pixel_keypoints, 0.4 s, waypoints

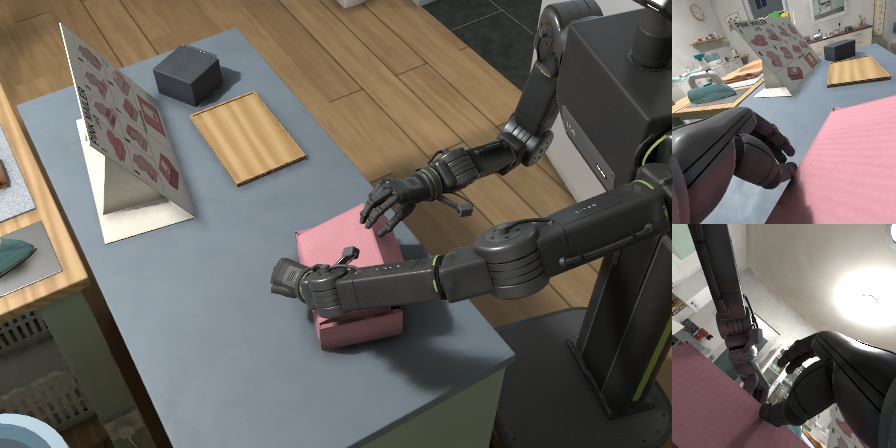R 70 4 1430, -67 74 9, -47 -33 -82, 46, tips 14 10 104, 20 68 105, 5 69 105, -8 34 55, -18 33 50. L -70 99 1469, 9 23 97, 90 40 -18, 6, tips 11 -31 104, 18 -50 105, 3 -49 106, -10 -50 102, -23 -52 92. Base. Camera 2089, -5 -66 -75

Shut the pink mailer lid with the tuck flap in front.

R576438506538519504525505510t499500500i500499500m500499500r500500500l500500500 L452561501469584500454573501t503504502i500500500m501499499r500500500l500499500 B500500500
